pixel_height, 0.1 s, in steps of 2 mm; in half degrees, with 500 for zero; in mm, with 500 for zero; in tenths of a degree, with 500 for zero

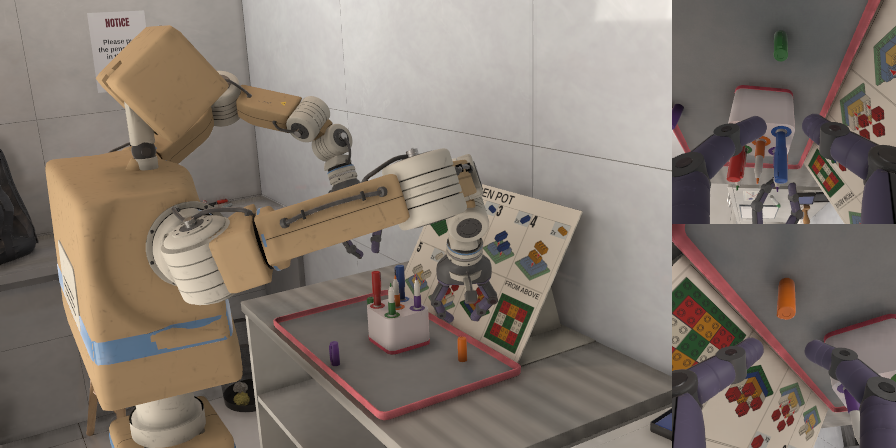R 189 541 1242, 2 91 41, -100 0 6, 29, tips 0 -23 146, 0 23 147. L 29 482 1480, 24 91 -33, 80 0 59, 25, tips 0 21 146, 0 -20 147. Base. Camera 1439, -2 27 96, 100 7 0

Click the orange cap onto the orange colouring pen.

R462319444500500500501t500499500i500500500 L365248479500500500501 B500500500
